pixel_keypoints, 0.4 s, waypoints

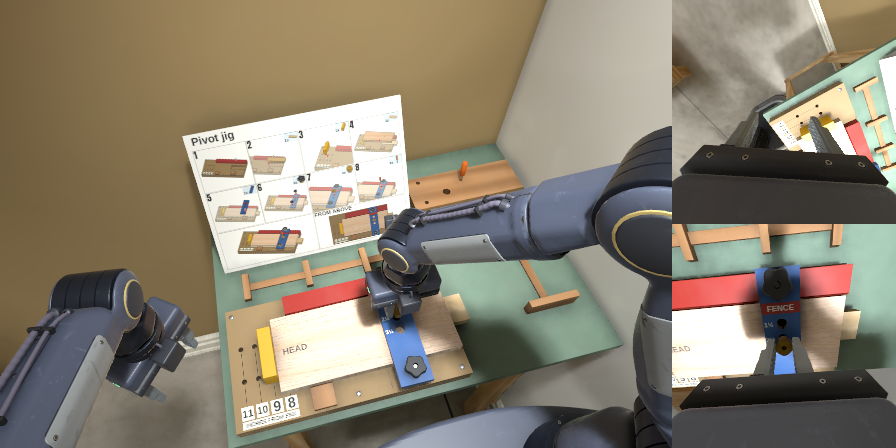R 110 149 768, 5 57 82, 97 -22 10, 23. L -240 211 638, 5 57 82, 38 -77 51, 73. Base. Camera 1673, -4 -57 -82

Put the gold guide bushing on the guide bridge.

R566578504554627505565623502 L304668500 B500500500
